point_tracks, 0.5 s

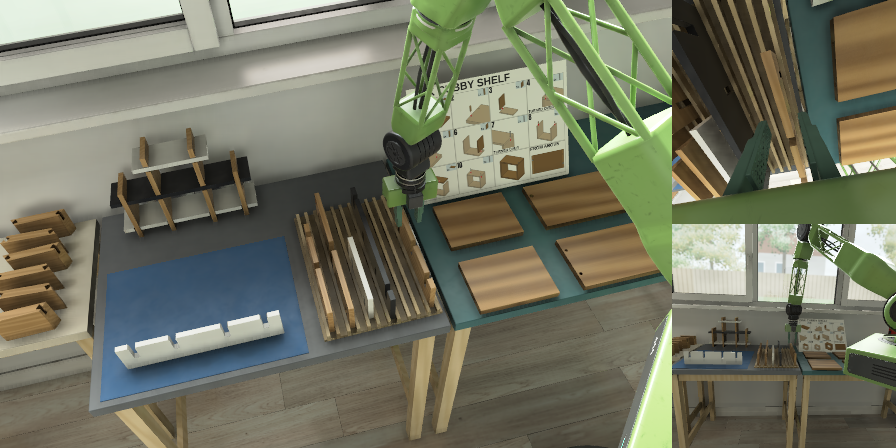R 167 -6 1288, 6 65 76, 97 -21 10, 36. Base. Camera 1099, -7 -64 -76
0: (408.9, 184.4, 1.197)
1: (395.5, 223.0, 1.286)
2: (418.5, 217.9, 1.291)
base: (0.000, 0.000, 0.000)

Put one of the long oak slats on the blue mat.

0: (408.3, 195.8, 1.225)
1: (395.3, 232.9, 1.313)
2: (417.7, 227.7, 1.319)
